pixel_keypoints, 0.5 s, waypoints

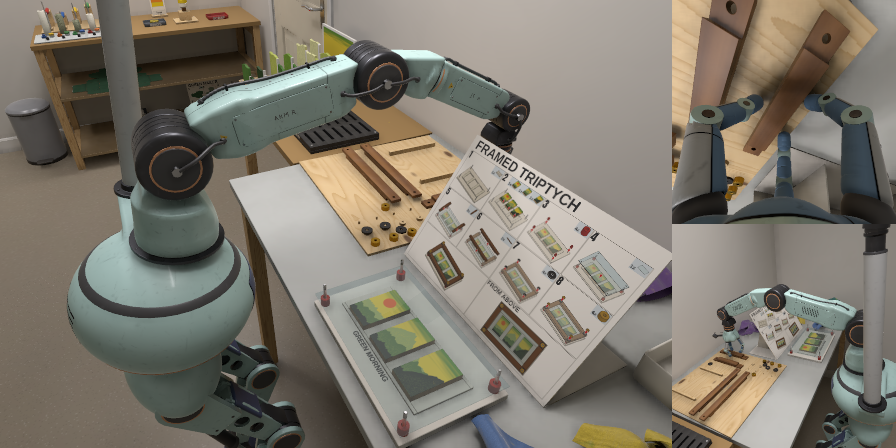R 368 -45 1157, 0 80 59, 39 55 -74, 54, tips 0 -35 147, 30 17 147, -30 18 146. Base. Camera 1478, -1 -81 -59

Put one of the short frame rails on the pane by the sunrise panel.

R656410502638463500654484505t500506500i496498500m504497501 B499500500
